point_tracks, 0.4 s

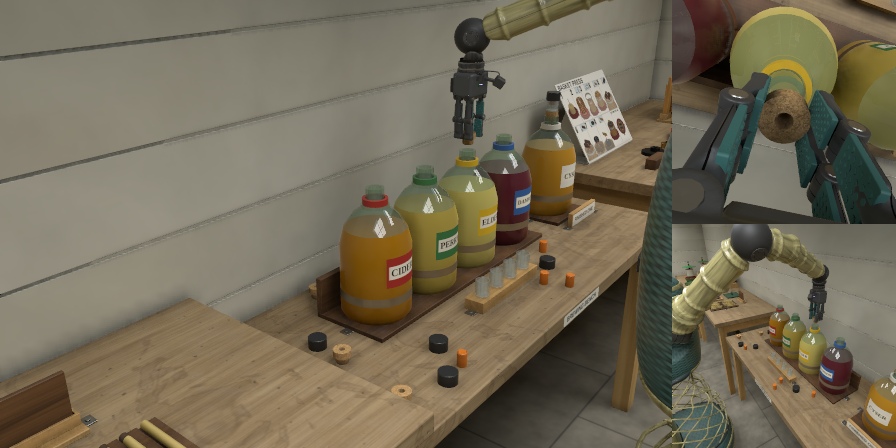R 336 -237 1709, 3 93 36, -66 29 -69, 32. Base. Camera 770, -3 -93 -36
0: (469.5, 81.7, 1.666)
1: (472.9, 127.4, 1.727)
2: (461.9, 131.4, 1.691)
base: (0.000, 0.000, 0.000)

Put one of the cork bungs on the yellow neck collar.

0: (469.2, 90.9, 1.674)
1: (471.7, 136.4, 1.733)
2: (462.4, 139.9, 1.702)
